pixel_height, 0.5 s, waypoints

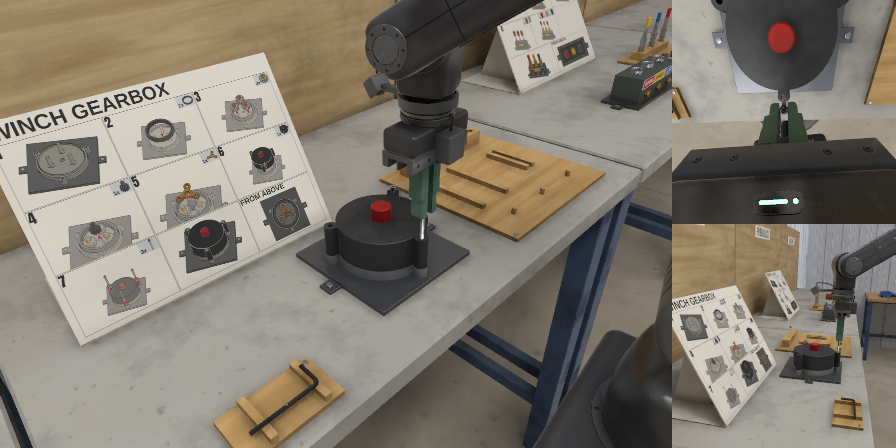R 94 348 565, 0 100 0, 71 0 71, 9. Camera 464, -3 55 84, 100 6 0

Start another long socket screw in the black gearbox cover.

R422225083500500500491
